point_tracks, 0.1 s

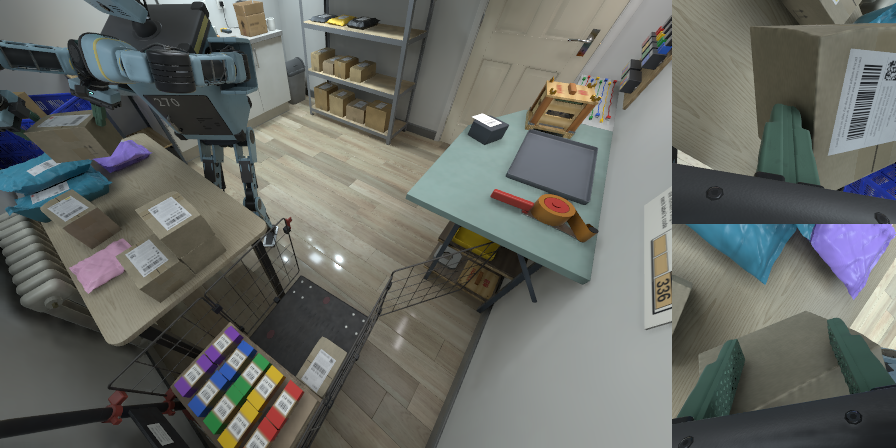R -1010 -314 805, -12 28 95, -18 -95 26, 66. L -816 -354 821, -43 69 58, -90 -31 -30, 0. Base. Camera 1490, -2 -64 -77
0: (-5.5, 104.0, 0.691)
1: (36.6, 141.7, 0.794)
2: (40.3, 120.3, 0.816)
10: (94.2, 85.3, 0.751)
11: (96.4, 119.6, 0.818)
12: (103.3, 122.2, 0.824)
base: (0.000, 0.000, 0.000)

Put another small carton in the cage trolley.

0: (-4.5, 103.7, 0.691)
1: (37.4, 141.4, 0.794)
2: (41.0, 120.0, 0.816)
10: (93.3, 85.0, 0.749)
11: (94.7, 119.2, 0.815)
12: (101.8, 121.8, 0.821)
base: (0.003, 0.004, 0.009)
